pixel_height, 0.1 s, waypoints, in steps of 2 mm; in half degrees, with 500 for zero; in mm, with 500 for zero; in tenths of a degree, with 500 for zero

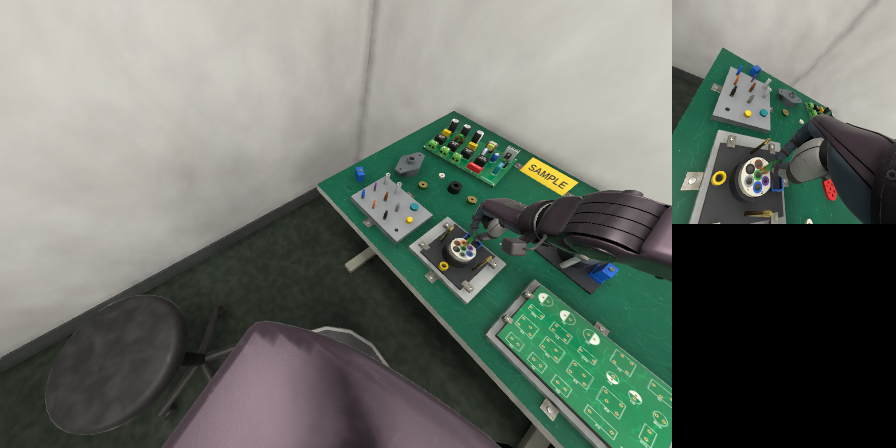R 280 387 226, 0 100 0, -10 0 99, 0, tips 13 33 105, 14 47 106, 5 37 58, -8 35 51, -18 34 47. Base. Camera 1254, 0 84 54, 100 0 0

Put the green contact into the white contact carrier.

R473235429500499500501t501505498i501496498m500500500r500500500l500500500 B500500500
